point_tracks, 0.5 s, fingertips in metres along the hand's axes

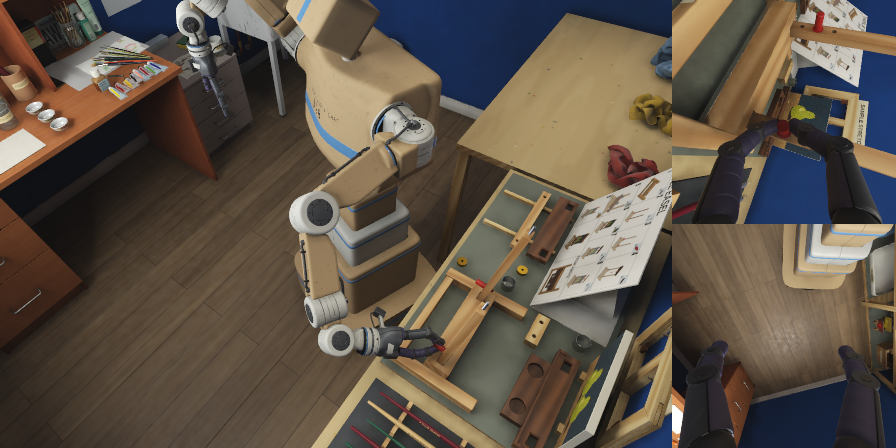R -342 -360 1285, 7 61 79, 51 66 -56, 126, tips 0 -74 146, 0 74 147. L 225 272 1007, 96 12 27, 27 -72 -64, 8, tips 0 12 146, 0 -12 146. Base. Camera 1100, -6 -61 -79
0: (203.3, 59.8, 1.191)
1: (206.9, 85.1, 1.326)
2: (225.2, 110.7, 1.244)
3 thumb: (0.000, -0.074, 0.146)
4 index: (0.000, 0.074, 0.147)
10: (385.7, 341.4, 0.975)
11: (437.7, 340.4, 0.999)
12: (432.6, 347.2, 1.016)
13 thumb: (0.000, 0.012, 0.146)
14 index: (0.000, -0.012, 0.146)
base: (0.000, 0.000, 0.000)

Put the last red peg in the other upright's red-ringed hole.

0: (203.4, 59.8, 1.191)
1: (206.9, 85.1, 1.326)
2: (225.2, 110.7, 1.244)
10: (387.2, 342.7, 0.973)
11: (438.5, 342.5, 1.000)
12: (434.8, 347.3, 1.012)
13 thumb: (0.000, 0.004, 0.143)
14 index: (0.000, 0.000, 0.142)
